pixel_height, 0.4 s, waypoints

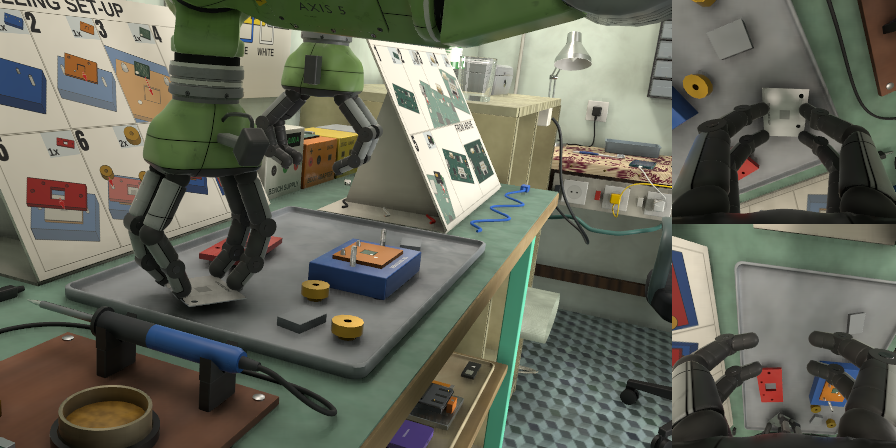R -12 138 818, 0 100 -1, 96 0 -28, 50, tips 18 -33 132, 18 33 132, -18 33 132, -18 -33 132. L -103 194 565, 0 100 0, -82 0 -57, 33, tips 18 24 146, 18 -25 147, -18 -25 147, -18 26 147. Base. Camera 222, 2 24 97, 100 -8 0

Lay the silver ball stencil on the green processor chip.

R315169085500500500501t500500501i500500500m500499500r500500500 L222223070500513500485t500494498i500509497m500509497r500490497 B500500500
